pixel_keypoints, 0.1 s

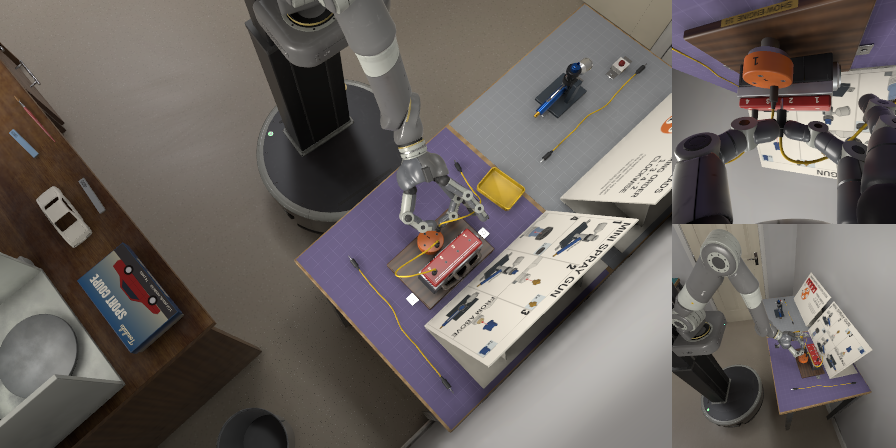R 237 4 1313, 36 90 25, 93 -38 3, 3, tips 0 -17 159, 30 94 177, 0 10 161, -30 94 177. Base. Camera 1388, -9 -31 -95

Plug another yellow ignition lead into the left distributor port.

R585430500598503501606499500t500509495i500497501m500486491r500498501
